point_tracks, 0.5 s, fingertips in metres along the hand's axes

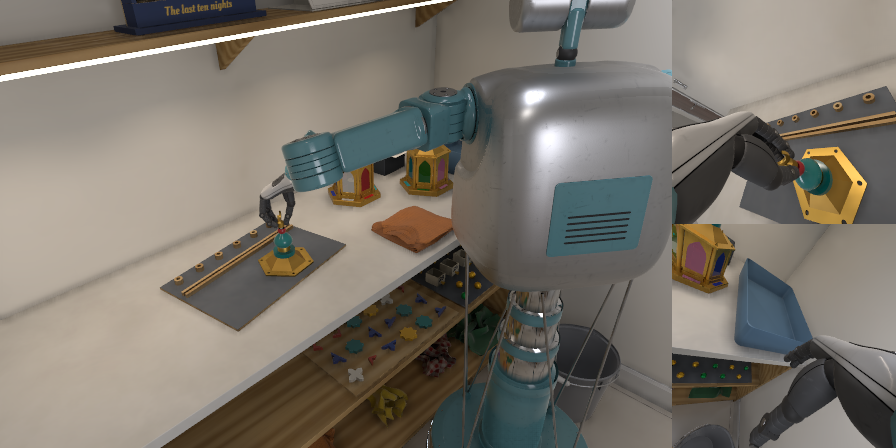R 694 -183 1432, 6 87 50, -8 -49 87, 96, tips 15 -12 123, 21 106 124, 4 106 125. L -144 -9 1234, 7 87 50, 100 -6 -4, 10, tips 15 -33 124, 21 -58 125, 4 -59 125. Base. Camera 733, -6 -87 -50
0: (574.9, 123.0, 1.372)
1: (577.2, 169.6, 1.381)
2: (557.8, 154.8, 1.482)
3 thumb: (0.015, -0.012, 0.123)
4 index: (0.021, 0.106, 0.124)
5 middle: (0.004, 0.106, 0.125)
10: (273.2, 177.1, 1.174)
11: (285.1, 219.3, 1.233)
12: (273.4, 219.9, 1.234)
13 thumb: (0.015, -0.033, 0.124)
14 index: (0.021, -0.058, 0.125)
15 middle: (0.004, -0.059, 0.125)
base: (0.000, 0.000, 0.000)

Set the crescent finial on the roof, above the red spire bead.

10: (273.9, 178.8, 1.177)
11: (283.4, 221.0, 1.236)
12: (275.7, 221.4, 1.237)
13 thumb: (0.018, -0.051, 0.118)
14 index: (0.020, -0.047, 0.122)
15 middle: (0.004, -0.053, 0.123)
